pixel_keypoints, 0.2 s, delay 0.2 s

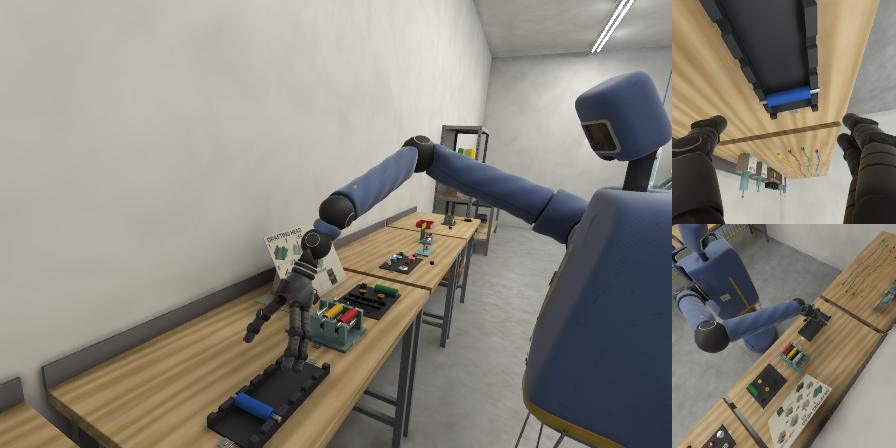R -150 283 783, -39 89 -25, 70 10 -71, 152, tips 0 -88 176, 15 87 178, -15 86 178. Base. Camera 1455, 5 -98 -21

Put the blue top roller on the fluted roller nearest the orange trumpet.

R441651471393713432447751469t500500501i500500500m500499500 B500500500
